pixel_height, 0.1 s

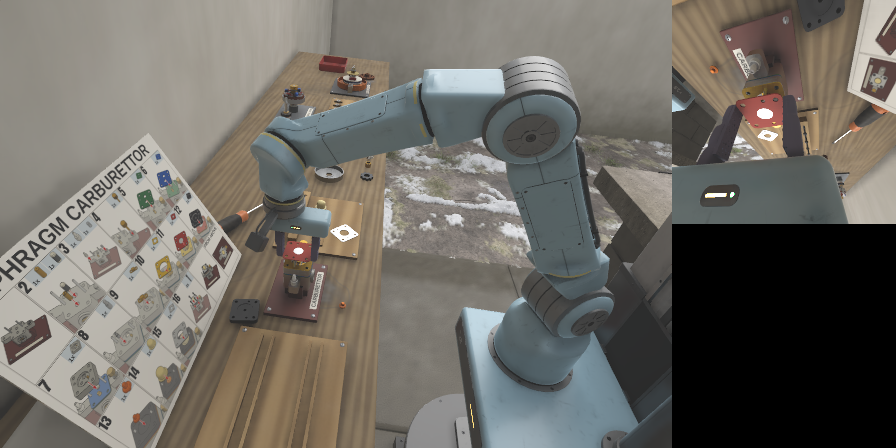R -55 466 532, 0 100 0, -99 0 13, 50. Camera 579, 5 60 80, 100 -8 0

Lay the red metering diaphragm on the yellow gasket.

R283249110501500499497
